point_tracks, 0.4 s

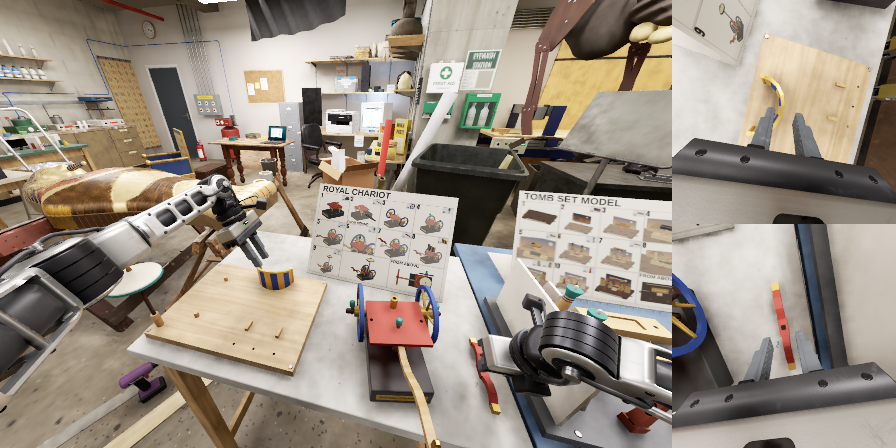R 306 277 431, 8 63 77, 98 10 -18, 32. L -204 93 606, 40 84 36, -20 46 -86, 26. Base. Camera 490, 0 -87 -49
0: (531.5, 356.2, 0.338)
1: (479.3, 363.9, 0.436)
2: (509.4, 369.9, 0.426)
10: (234.6, 219.9, 0.563)
11: (255.3, 262.7, 0.586)
12: (263.6, 252.5, 0.626)
base: (0.000, 0.000, 0.000)

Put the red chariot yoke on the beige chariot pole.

0: (531.8, 356.3, 0.338)
1: (479.5, 364.0, 0.436)
2: (509.6, 370.0, 0.426)
10: (232.3, 220.8, 0.569)
11: (252.5, 263.3, 0.593)
12: (261.3, 253.0, 0.632)
